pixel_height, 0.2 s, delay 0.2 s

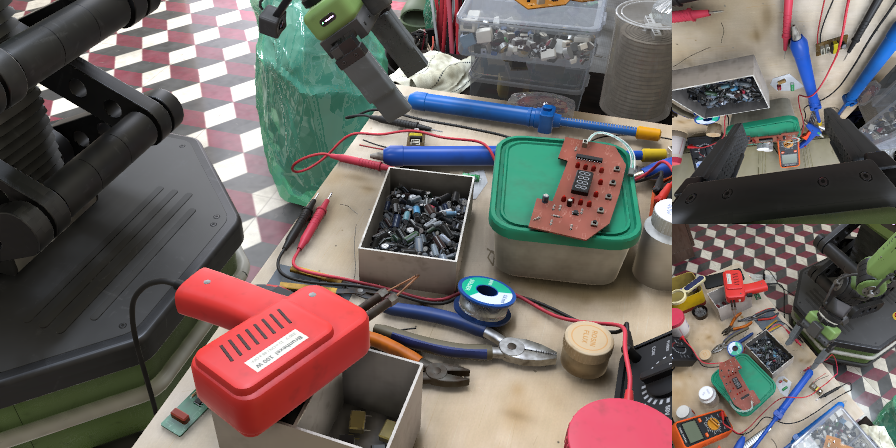R 56 365 707, 59 79 -17, 26 1 97, 94. Camera 494, -3 61 79, 100 4 0

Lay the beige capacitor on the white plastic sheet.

done
